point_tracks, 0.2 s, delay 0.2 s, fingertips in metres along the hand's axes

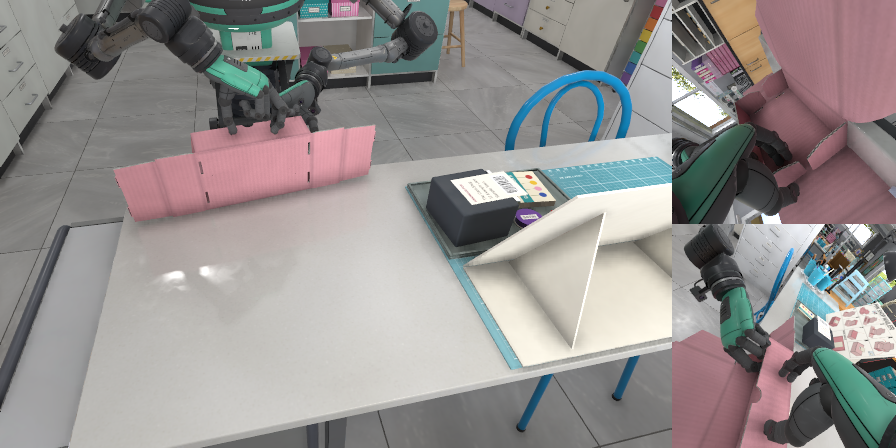R -150 -179 779, 0 77 64, 99 -9 11, 59, tips 14 9 124, 23 83 126, 6 84 125, -10 41 66, -21 39 60. L -66 -165 854, 37 78 -50, 93 -30 22, 30, tips 15 -25 124, 24 -69 125, 7 -69 125, -10 -40 71, -21 -39 60. Base. Camera 1284, 2 -76 -65
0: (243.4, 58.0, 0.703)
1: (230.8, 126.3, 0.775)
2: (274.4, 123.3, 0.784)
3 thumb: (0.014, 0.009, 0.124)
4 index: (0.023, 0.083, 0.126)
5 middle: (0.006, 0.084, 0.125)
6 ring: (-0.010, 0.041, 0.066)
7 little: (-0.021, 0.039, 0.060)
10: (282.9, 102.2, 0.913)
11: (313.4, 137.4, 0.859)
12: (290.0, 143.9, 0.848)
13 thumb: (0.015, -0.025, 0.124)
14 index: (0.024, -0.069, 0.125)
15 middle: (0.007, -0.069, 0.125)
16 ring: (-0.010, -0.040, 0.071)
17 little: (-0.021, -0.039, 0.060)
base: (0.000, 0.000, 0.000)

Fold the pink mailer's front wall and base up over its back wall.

0: (242.4, 69.6, 0.711)
1: (236.3, 135.8, 0.787)
2: (271.0, 132.2, 0.792)
3 thumb: (0.011, 0.018, 0.124)
6 ring: (-0.010, 0.041, 0.065)
10: (280.8, 98.4, 0.926)
11: (310.9, 133.1, 0.872)
12: (287.5, 139.5, 0.861)
13 thumb: (0.016, -0.024, 0.124)
15 middle: (0.008, -0.069, 0.125)
16 ring: (-0.010, -0.040, 0.070)
